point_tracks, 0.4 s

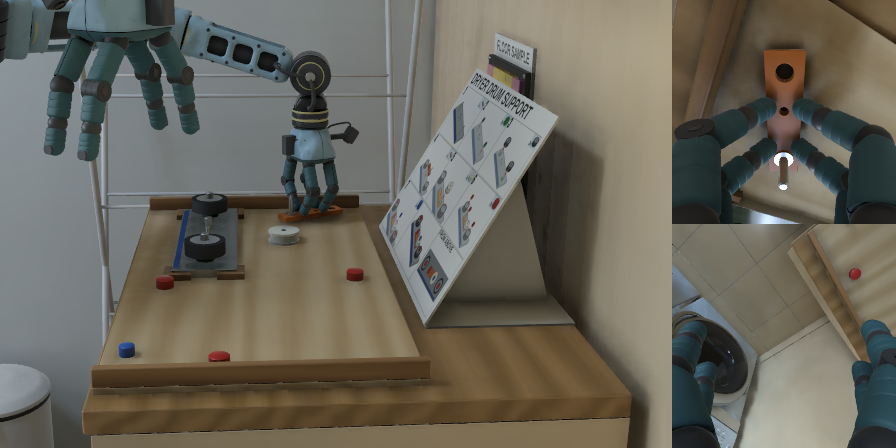R -183 -83 853, -2 96 29, 50 -24 83, 112, tips 19 -66 131, 19 66 131, -19 66 131, -19 -66 131. L -44 -31 1637, -1 96 29, 52 25 -82, 11, tips 19 14 128, 19 -13 129, -19 -13 129, -19 13 129. Base. Camera 473, 1 -96 -29
0: (118.5, -13.7, 0.818)
1: (70.1, 140.9, 0.798)
2: (173.2, 116.6, 0.908)
3: (0.019, -0.066, 0.131)
4: (0.019, 0.066, 0.131)
5: (-0.019, 0.066, 0.131)
6: (-0.019, -0.066, 0.131)
10: (309.1, 133.8, 1.602)
11: (313.5, 206.7, 1.624)
12: (304.3, 202.3, 1.650)
13: (0.019, 0.014, 0.128)
14: (0.019, -0.013, 0.129)
15: (-0.019, -0.013, 0.129)
16: (-0.019, 0.013, 0.129)
base: (0.000, 0.000, 0.000)

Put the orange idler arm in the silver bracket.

0: (117.1, -14.4, 0.817)
1: (68.9, 140.5, 0.797)
2: (172.2, 115.9, 0.907)
10: (296.3, 97.6, 1.561)
11: (300.5, 172.0, 1.589)
12: (292.2, 169.8, 1.602)
13: (0.019, -0.009, 0.115)
14: (0.019, 0.024, 0.102)
15: (-0.019, 0.024, 0.102)
16: (-0.019, -0.023, 0.103)
